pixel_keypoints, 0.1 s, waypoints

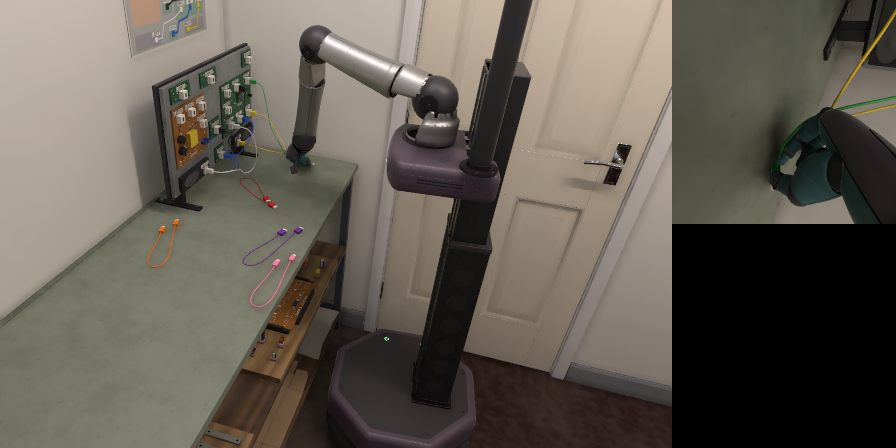R -111 -224 1845, 44 29 85, -85 -17 50, 0, tips 15 36 124, 16 59 126, 6 44 72, -10 41 64, -21 39 58. Base. Camera 1667, 7 -84 -53

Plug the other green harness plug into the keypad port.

R451387501472409498466408501t500498500i500501499m500500502r500500502l500500501 B500500500
